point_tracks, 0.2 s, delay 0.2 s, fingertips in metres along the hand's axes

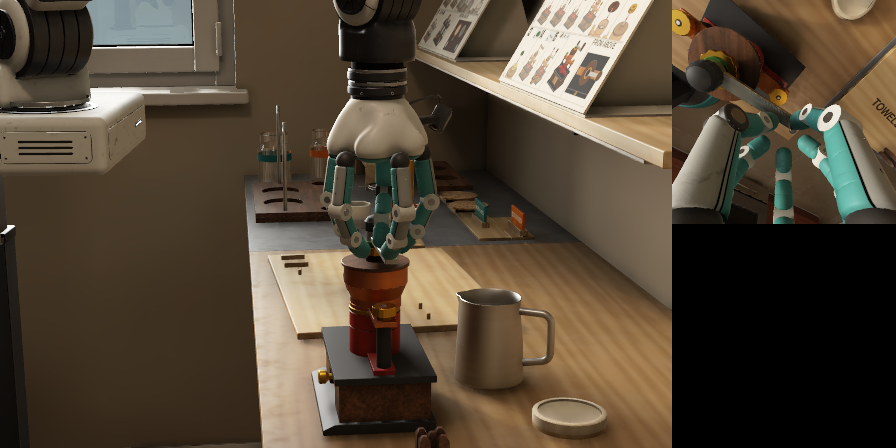R 44 17 1137, 1 97 23, -17 22 -96, 30, tips 0 -23 146, 22 -8 147, 14 19 147, -14 18 146, -22 -7 146. Base. Camera 488, -1 -97 -22
0: (376.6, 124.1, 1.110)
1: (380.2, 233.7, 1.161)
2: (373.8, 245.1, 1.114)
3 thumb: (0.000, -0.023, 0.146)
4 index: (0.022, -0.008, 0.147)
5 middle: (0.014, 0.019, 0.147)
6 ring: (-0.014, 0.018, 0.146)
7 little: (-0.022, -0.007, 0.146)
base: (0.000, 0.000, 0.000)

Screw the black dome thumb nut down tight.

0: (385.3, 102.5, 1.110)
1: (378.6, 213.3, 1.160)
2: (391.1, 223.6, 1.112)
5 middle: (0.013, 0.019, 0.147)
